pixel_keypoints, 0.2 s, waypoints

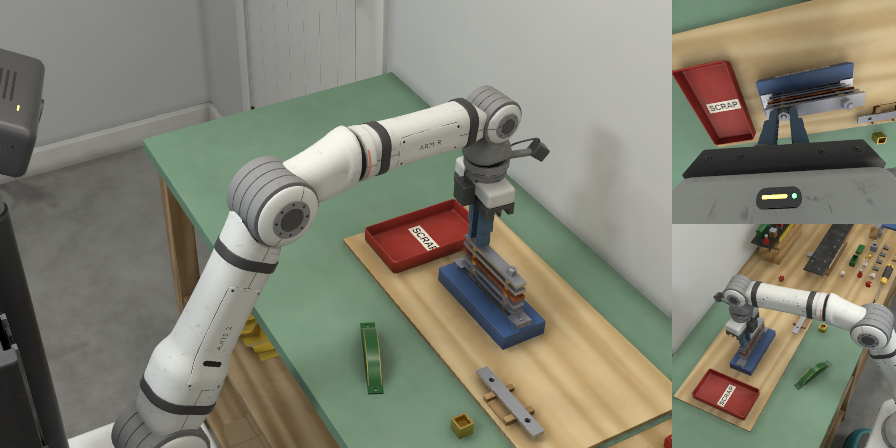R 230 16 1642, 1 79 61, 37 57 -73, 16. Base. Camera 1154, -1 -79 -62

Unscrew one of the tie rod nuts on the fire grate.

R647423500634501503648527497 B500500500
